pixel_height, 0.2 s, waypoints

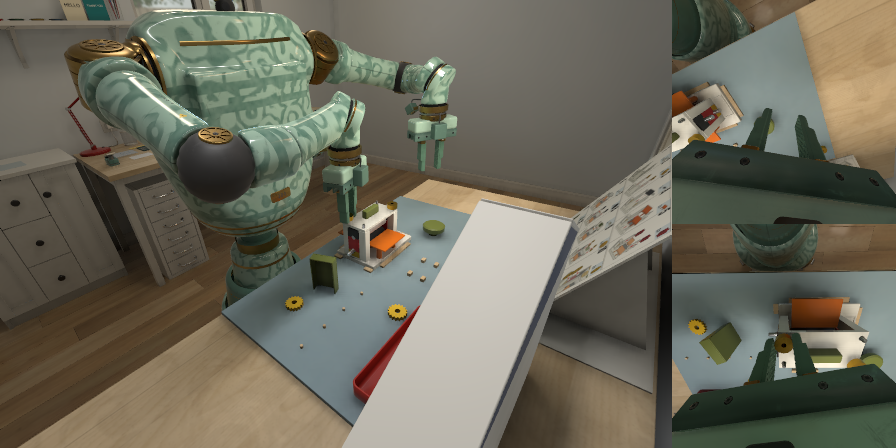R 5 325 624, 0 100 0, 49 0 87, 23. L 229 289 810, 1 100 0, 97 -1 22, 34. Base. Camera 450, -3 49 87, 100 7 0

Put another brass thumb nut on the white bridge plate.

R347214123500554500477 L429164161 B500500500
